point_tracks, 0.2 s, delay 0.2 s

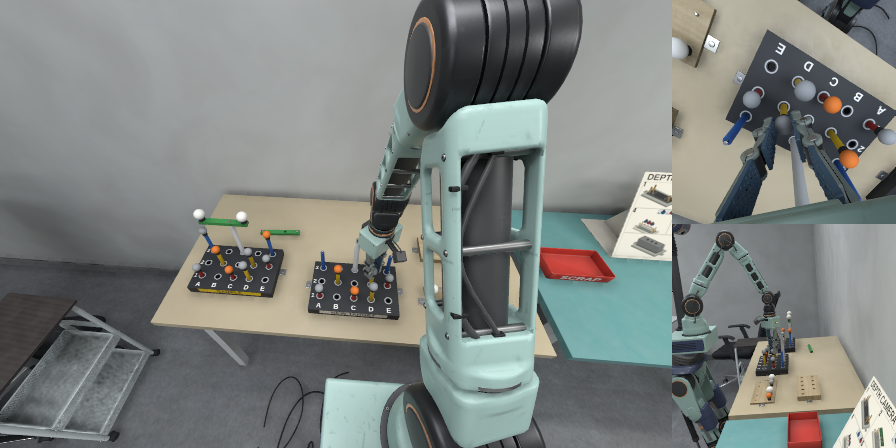R 109 133 747, 0 67 74, -76 48 -44, 22. Base. Camera 758, 0 -67 -74
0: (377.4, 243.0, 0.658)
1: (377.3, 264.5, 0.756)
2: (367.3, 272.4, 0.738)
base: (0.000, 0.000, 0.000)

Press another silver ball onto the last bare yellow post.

0: (377.4, 243.5, 0.658)
1: (379.2, 263.4, 0.760)
2: (365.3, 274.4, 0.734)
